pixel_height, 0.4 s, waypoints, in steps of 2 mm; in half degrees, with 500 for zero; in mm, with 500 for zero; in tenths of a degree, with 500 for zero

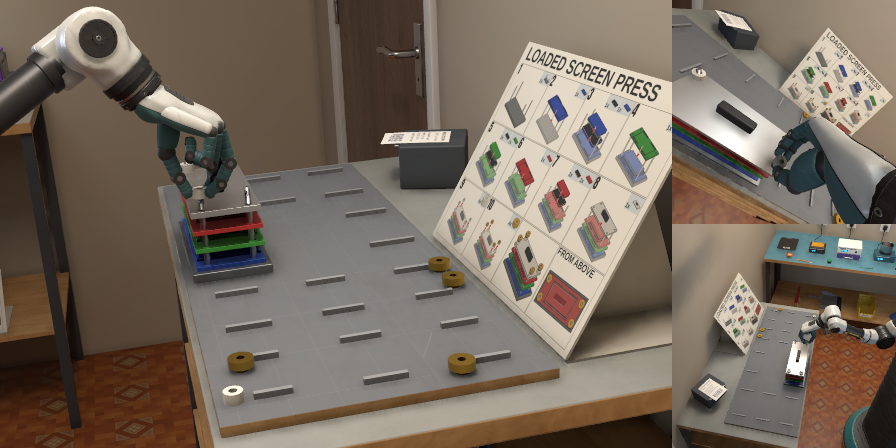R -196 331 1173, 0 100 0, 97 0 24, 12, tips 15 33 124, 24 59 125, 7 60 125, -10 42 56, -22 41 51. Base. Camera 1327, -2 32 95, 100 7 0

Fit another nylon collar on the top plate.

R198193493500500500488t501511497i499493498m500495498r500500500l501499501 B500500500
